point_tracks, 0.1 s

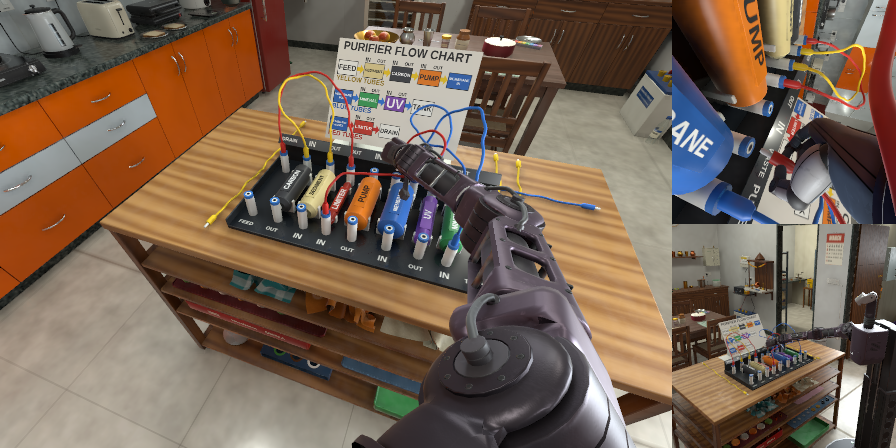R 180 -177 851, 51 -8 85, -78 -47 42, 2, tips 15 28 90, 16 49 91, 5 38 53, -9 35 47, -18 35 42. Base. Head -41 46. Camera 610, 0 -70 -72
0: (383.8, 153.8, 0.749)
1: (403.9, 160.2, 0.847)
2: (396.9, 157.1, 0.856)
3: (0.015, 0.028, 0.090)
4: (0.016, 0.049, 0.091)
5: (0.005, 0.038, 0.053)
6: (-0.009, 0.035, 0.047)
7: (-0.018, 0.035, 0.042)
base: (0.000, 0.000, 0.000)
head: (-0.712, 0.798)

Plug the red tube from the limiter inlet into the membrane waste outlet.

0: (384.1, 153.9, 0.749)
1: (403.8, 160.0, 0.847)
2: (397.5, 157.3, 0.855)
3: (0.017, 0.045, 0.079)
4: (0.019, 0.030, 0.079)
5: (0.005, 0.037, 0.053)
6: (-0.009, 0.036, 0.047)
head: (-0.711, 0.798)
